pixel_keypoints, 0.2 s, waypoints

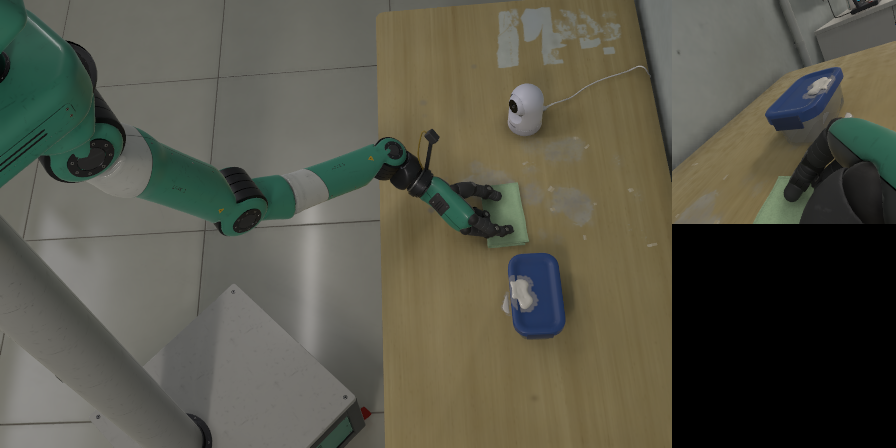R 342 -24 1866, 87 7 49, 21 83 -51, 39, tips 23 17 153, 21 99 155, 8 54 93. Camera 2396, -13 -48 -87

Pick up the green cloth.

R615475500656463501666502500t499499500i500500500m500500500
